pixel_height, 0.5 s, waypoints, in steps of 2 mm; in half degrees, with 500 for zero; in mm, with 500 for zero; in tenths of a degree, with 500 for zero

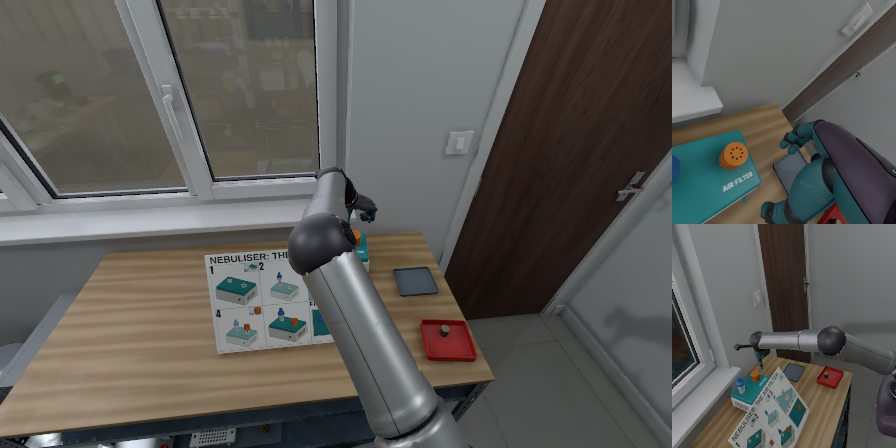R 72 597 721, 0 100 0, 80 0 60, 70, tips 15 4 124, 24 89 125, 7 89 125, -10 40 66, -22 40 58. Base. Camera 1693, 0 64 77, 100 0 0

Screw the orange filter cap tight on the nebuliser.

R358223551499501500501t500499500m500501500r500500500l501500501 B499500500
